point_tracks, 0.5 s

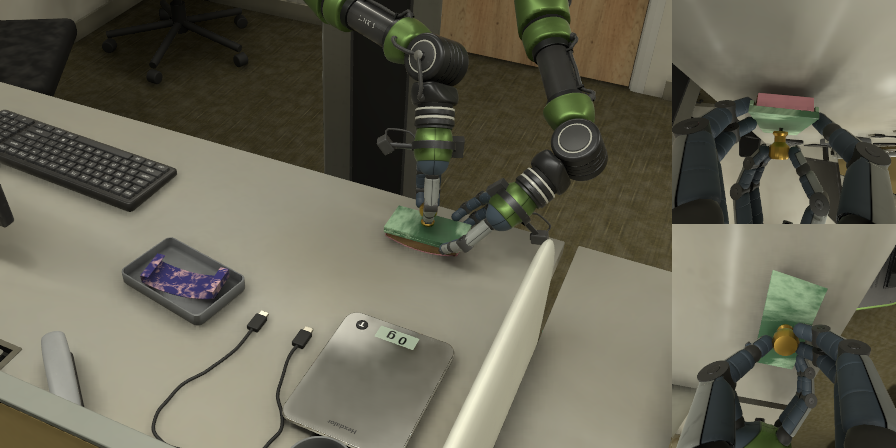R 148 -27 1370, 0 77 64, 6 -63 77, 22, tips 0 -20 146, 12 18 147, -12 19 146. L 193 15 1378, -62 38 68, -43 57 -70, 60, tips 0 39 145, 12 -40 147, -12 -37 146. Base. Camera 907, 0 -78 -62
0: (432.4, 143.6, 1.294)
1: (427.6, 214.0, 1.354)
2: (426.9, 198.0, 1.386)
3: (0.000, -0.020, 0.146)
4: (0.012, 0.018, 0.147)
5: (-0.012, 0.019, 0.146)
10: (512.1, 202.7, 1.295)
11: (446.8, 246.8, 1.349)
12: (463.2, 218.3, 1.406)
13: (0.000, 0.039, 0.145)
14: (0.012, -0.040, 0.147)
15: (-0.012, -0.037, 0.146)
base: (0.000, 0.000, 0.000)

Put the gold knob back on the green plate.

0: (432.4, 146.0, 1.297)
1: (427.6, 212.8, 1.364)
2: (427.2, 203.5, 1.382)
3: (0.000, 0.005, 0.134)
4: (0.012, 0.000, 0.139)
5: (-0.012, 0.000, 0.138)
10: (512.0, 202.7, 1.296)
11: (448.3, 244.1, 1.355)
12: (461.6, 221.0, 1.401)
13: (0.000, 0.034, 0.144)
14: (0.012, -0.035, 0.146)
15: (-0.012, -0.036, 0.146)
